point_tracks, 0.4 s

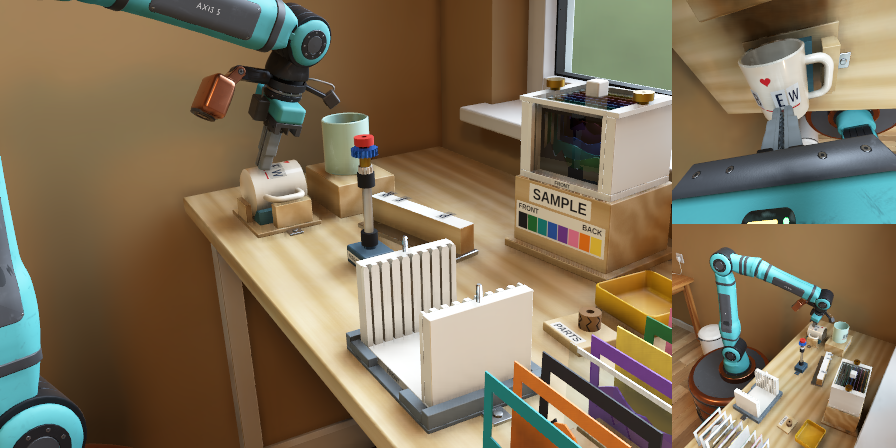R -123 -108 1251, -28 86 43, 42 51 -75, 4. Base. Camera 1214, -7 -93 -36
0: (280.6, 94.9, 1.200)
1: (260.8, 157.2, 1.259)
2: (265.5, 163.3, 1.242)
base: (0.000, 0.000, 0.000)

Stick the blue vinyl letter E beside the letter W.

0: (284.7, 83.6, 1.190)
1: (263.1, 144.4, 1.258)
2: (271.3, 155.6, 1.223)
